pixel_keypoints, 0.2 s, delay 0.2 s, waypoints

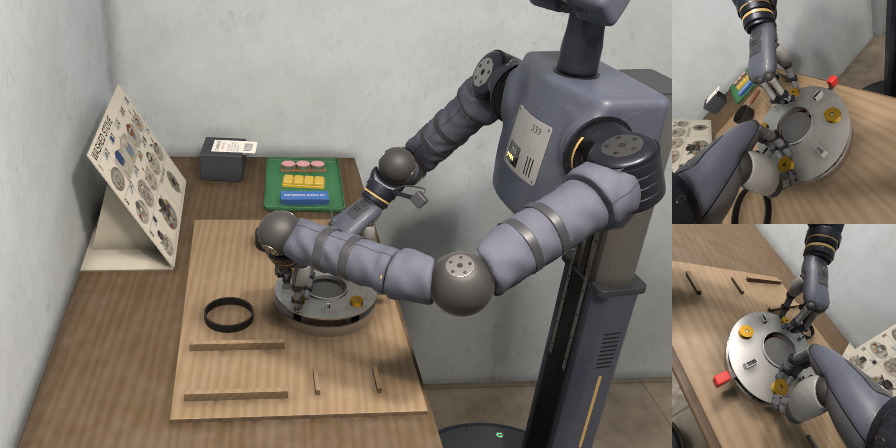R 32 85 1514, -5 88 48, -84 22 -49, 17, tips 15 30 124, 23 64 125, 6 62 124, -9 40 58, -21 40 53. L -68 138 1405, -6 87 48, -19 47 -86, 19, tips 16 -31 124, 23 -63 125, 6 -66 125, -10 -40 59, -21 -40 54. Base. Camera 1732, 5 -87 -48

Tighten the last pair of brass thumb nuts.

R518483499520561495508562505t501501500i500500499m500499500r500500500l500501499 L465525501458613504468602497t500500500i500499500m500500501r500499500l500500499 B500500499
